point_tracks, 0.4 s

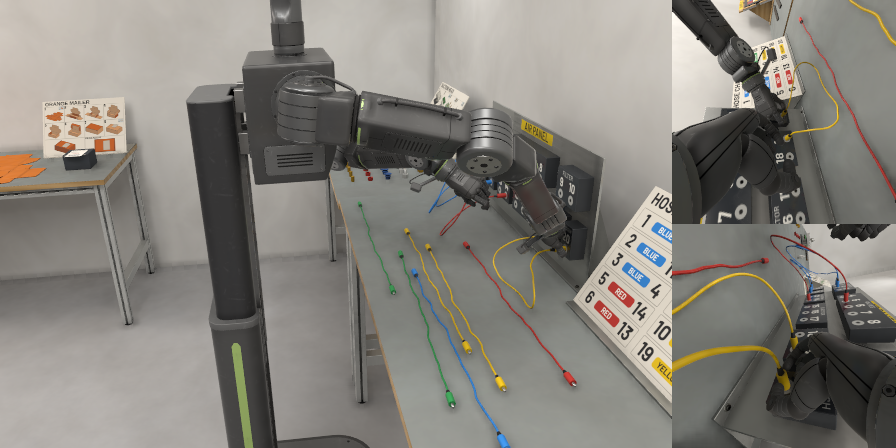R 522 62 1351, 64 66 40, -10 -44 89, 12, tips 15 21 91, 15 55 92, 6 37 54, -9 35 48, -18 35 43. L 362 -42 1448, 60 59 54, -51 -24 83, 13, tips 14 -21 91, 14 -57 92, 6 -36 62, -8 -34 55, -18 -33 50. Base. Camera 687, -5 -92 -38
0: (532.3, 215.1, 1.303)
1: (561.0, 252.7, 1.337)
2: (554.9, 246.1, 1.365)
3: (0.015, 0.021, 0.091)
4: (0.015, 0.055, 0.092)
5: (0.006, 0.037, 0.054)
6: (-0.009, 0.035, 0.048)
7: (-0.018, 0.035, 0.043)
10: (456.0, 176.1, 1.383)
11: (474.6, 204.9, 1.461)
12: (484.0, 207.8, 1.434)
13: (0.014, -0.021, 0.091)
14: (0.014, -0.057, 0.092)
15: (0.006, -0.036, 0.062)
16: (-0.008, -0.034, 0.055)
17: (-0.018, -0.033, 0.050)
base: (0.000, 0.000, 0.000)

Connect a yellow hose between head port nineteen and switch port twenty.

0: (531.4, 214.0, 1.301)
1: (560.1, 251.9, 1.334)
2: (553.8, 245.0, 1.364)
3: (0.014, 0.021, 0.090)
4: (0.015, 0.058, 0.092)
5: (0.005, 0.036, 0.061)
6: (-0.009, 0.034, 0.053)
7: (-0.018, 0.033, 0.053)
10: (456.1, 176.1, 1.383)
11: (474.7, 205.0, 1.461)
12: (484.1, 207.9, 1.434)
17: (-0.017, -0.033, 0.050)
